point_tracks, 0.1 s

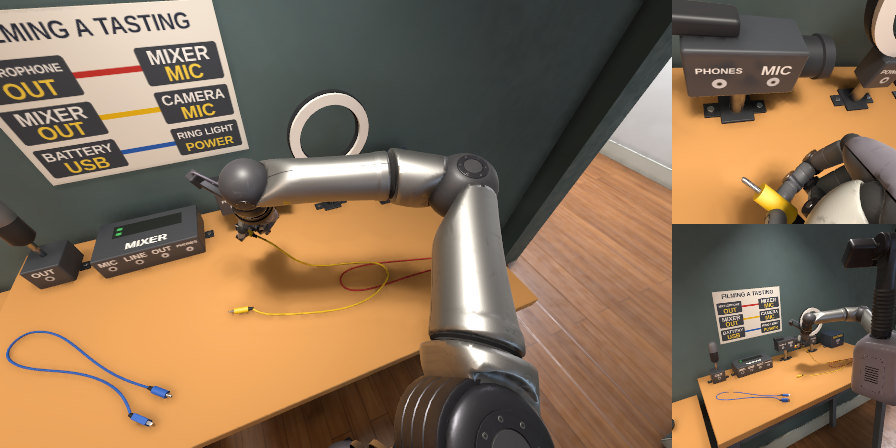R -177 24 565, -46 70 54, 41 -38 83, 0, tips 14 29 89, 16 47 91, 6 37 53, -9 36 48. Base. Head -38 46. Camera 549, 0 -70 -72
0: (267.0, 189.3, 0.500)
1: (243.8, 237.0, 0.557)
2: (250.4, 232.8, 0.574)
3: (0.014, 0.029, 0.089)
4: (0.016, 0.047, 0.091)
5: (0.006, 0.037, 0.053)
6: (-0.009, 0.036, 0.048)
base: (0.000, 0.000, 0.000)
head: (-0.668, 0.800)

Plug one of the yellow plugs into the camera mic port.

0: (283.0, 180.1, 0.495)
1: (249.5, 223.4, 0.549)
2: (257.6, 221.9, 0.565)
3: (0.017, 0.047, 0.080)
4: (0.019, 0.031, 0.080)
6: (-0.009, 0.035, 0.048)
head: (-0.667, 0.799)
